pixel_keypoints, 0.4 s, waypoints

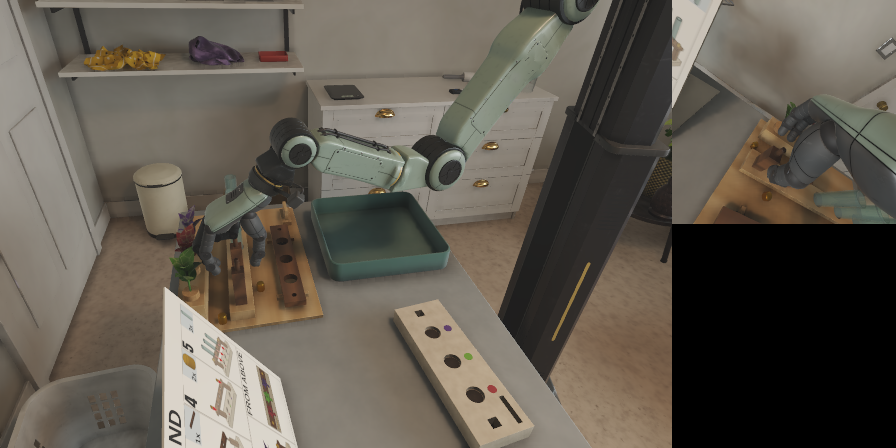R -197 72 830, -3 83 56, -97 10 -20, 56, tips 20 19 148, 31 94 150, 8 93 149, -13 48 80. Base. Camera 671, 3 -83 -56

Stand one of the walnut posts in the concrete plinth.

R396500528414572522390576528t500515500i500484500m500485500r500500500 B500500500
